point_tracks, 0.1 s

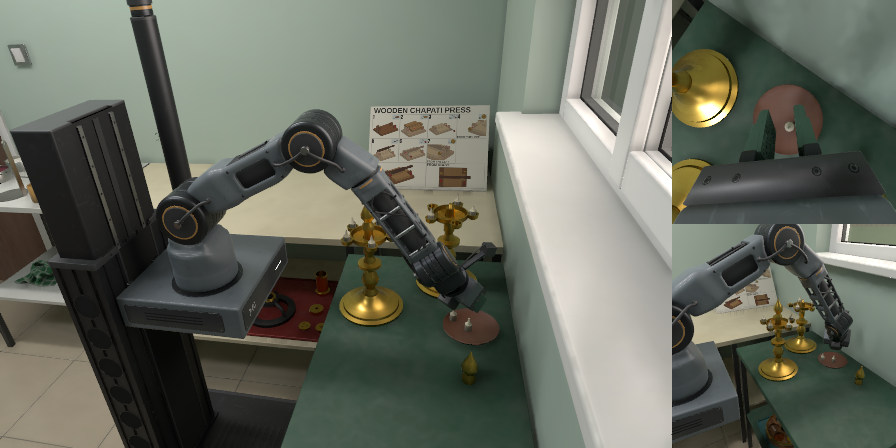R 305 168 1066, 59 47 66, 55 36 -75, 26. Base. Camera 757, -6 -88 -47
0: (448.4, 277.2, 0.987)
1: (463.8, 293.6, 1.083)
2: (479.5, 303.4, 1.049)
base: (0.000, 0.000, 0.000)

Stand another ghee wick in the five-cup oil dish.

0: (448.2, 280.1, 0.990)
1: (463.6, 296.2, 1.086)
2: (479.3, 306.1, 1.052)
